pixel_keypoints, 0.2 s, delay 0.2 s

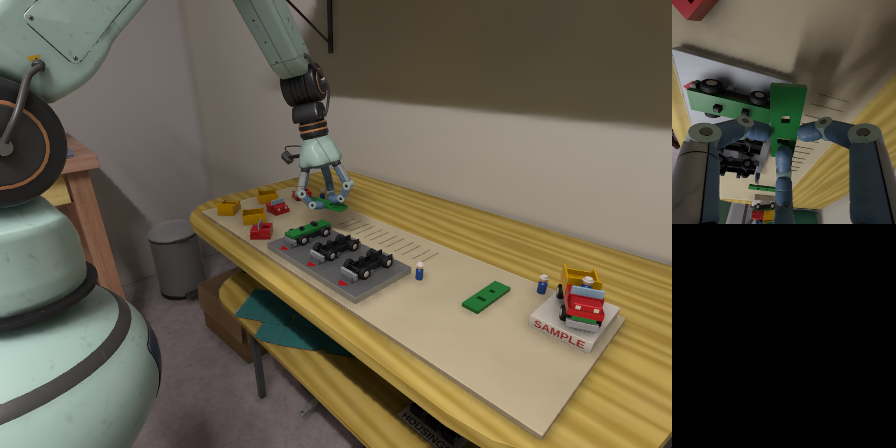R -11 -41 835, 21 93 29, 87 -31 37, 24, tips 0 -23 133, 20 13 133, -12 7 129. Base. Camera 384, -2 -91 -41

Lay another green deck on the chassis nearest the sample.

R492401418502490431510481437t500506496i494491495m500500500 B500500500
